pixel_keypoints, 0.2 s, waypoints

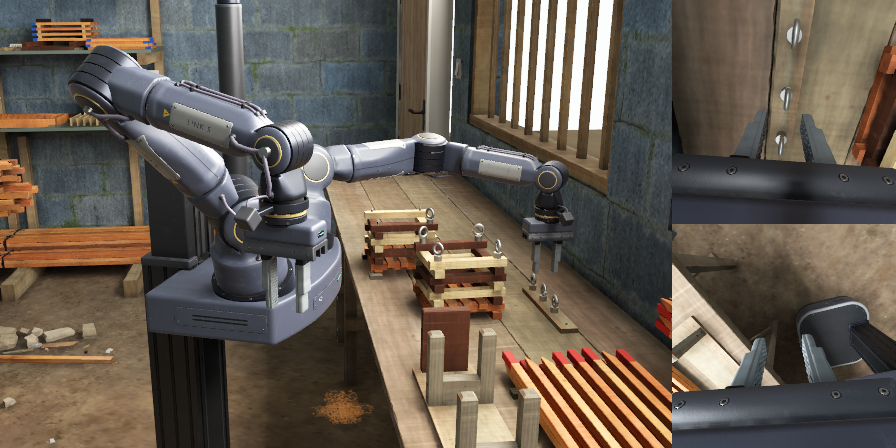R -71 111 1056, 1 96 27, -91 -10 40, 38. L 505 105 1770, 1 96 27, -99 4 -10, 35. Base. Camera 670, -1 -96 -27

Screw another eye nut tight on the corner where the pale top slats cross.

R448493500468616501433609500 L709510499 B500500500
